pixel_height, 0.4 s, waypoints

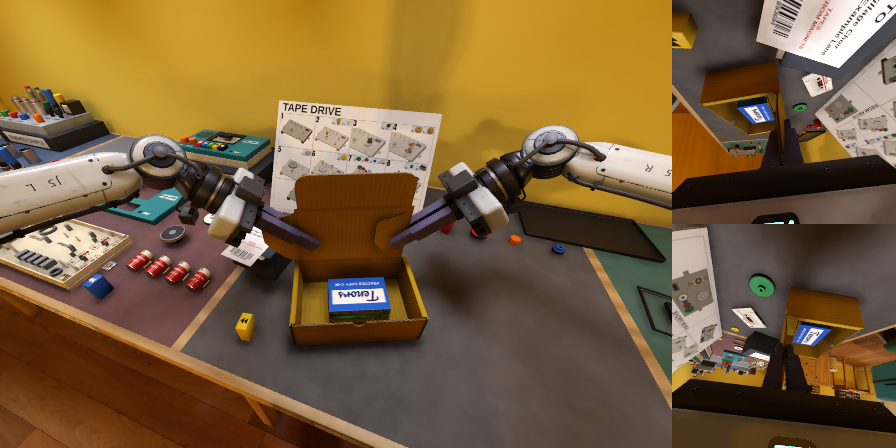R 113 330 343, -77 64 -3, 6 2 -100, 6. L -46 331 337, 76 64 7, -6 -3 100, 2. Base. Camera 459, 0 65 76, 100 0 0

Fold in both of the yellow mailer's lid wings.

R395237128501503500494 L310242128499498500540 B500500500
